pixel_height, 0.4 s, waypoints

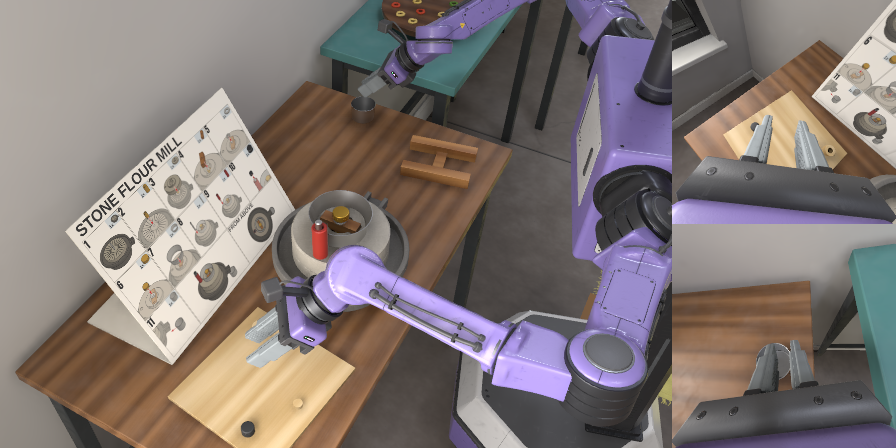R 75 992 1389, -66 73 19, 32 4 95, 20. L -116 909 611, -69 72 -9, -13 0 99, 33. Camera 1065, 0 72 69, 100 0 0

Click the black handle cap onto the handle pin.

R366086073500500500499 L242416057499482502500
